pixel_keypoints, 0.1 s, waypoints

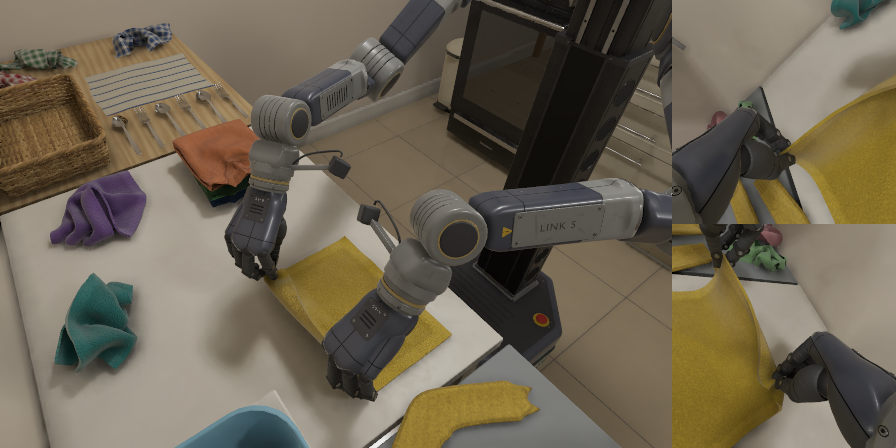R -106 75 699, 0 71 70, -35 66 -67, 0, tips 13 43 124, 22 50 126, 1 51 126, -12 47 122, -27 49 109. L 23 193 569, 3 74 67, 82 -39 40, 0, tips 17 -42 124, 22 -52 126, 6 -52 126, -13 -47 121, -28 -49 109. Base. Camera 1415, 0 -70 -71

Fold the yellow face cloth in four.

R452442543452536510448545506t509543473i495474485m504487493r500500500l500500500 L567568543551667516539675510t505457472i496529485m498514493r500499500l500500500 B500500500
